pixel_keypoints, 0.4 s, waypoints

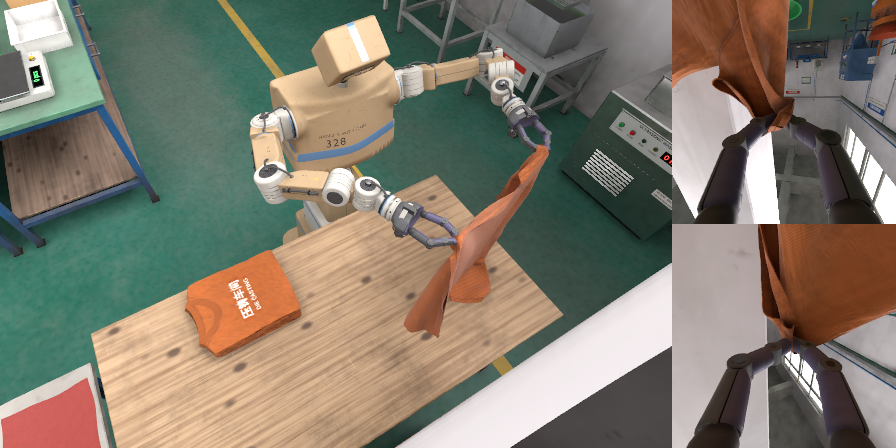R 268 40 927, 82 48 -30, 57 -68 46, 0, tips 0 2 143, 0 11 150. L 600 -220 1154, 34 83 -44, 94 -28 20, 0, tips 0 4 147, 0 -11 147. Base. Camera 2178, 1 -55 -83

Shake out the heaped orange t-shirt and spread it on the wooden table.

R586477490630517486634508486t500527480i500448457 L684334514711375516705378515t500464473i500548462 B500500500
